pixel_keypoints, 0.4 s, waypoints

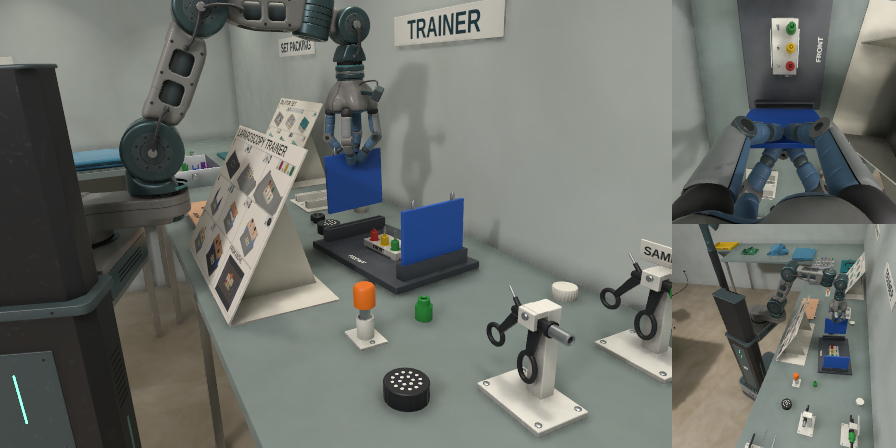R 36 -146 1089, 4 95 31, -97 -3 24, 10, tips 0 -14 156, 14 0 157, 0 15 156, -15 0 156. Base. Camera 390, -5 -95 -30

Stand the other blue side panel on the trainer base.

R514327505519412506511412503t500519488i466500474m500467476r533500475 B500500500
